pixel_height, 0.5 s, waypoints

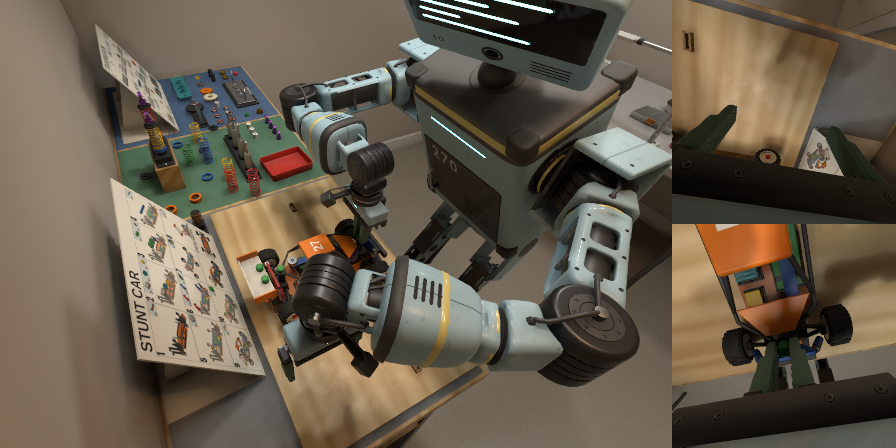R 83 619 543, 0 100 0, -47 0 88, 15. L 1 585 237, 0 100 0, -88 0 -48, 110. Base. Camera 742, 3 73 68, 100 -4 0

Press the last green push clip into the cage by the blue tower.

R359239105500500500485 L322355156 B500500500
